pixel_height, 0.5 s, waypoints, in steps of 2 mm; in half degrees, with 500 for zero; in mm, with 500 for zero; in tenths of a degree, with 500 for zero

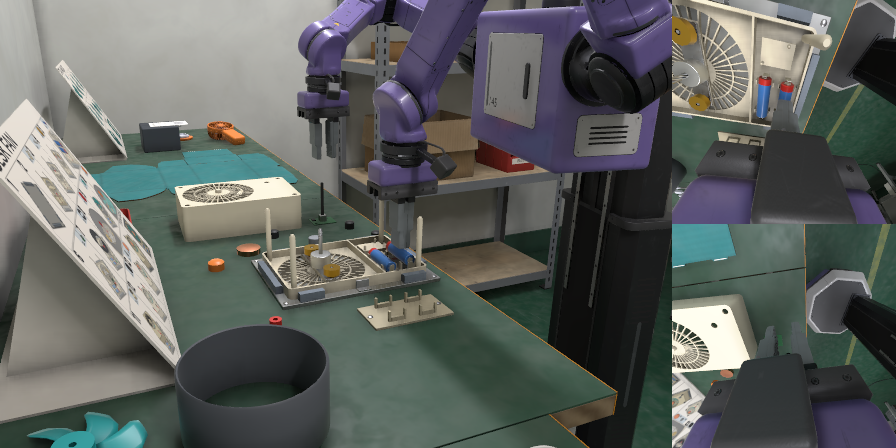R -27 246 1176, 0 100 0, 91 0 42, 22. L 97 313 843, 0 100 0, 93 0 38, 0. Base. Camera 1163, 0 32 95, 100 1 0

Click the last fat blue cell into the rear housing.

R323151459 L399247417500500500501
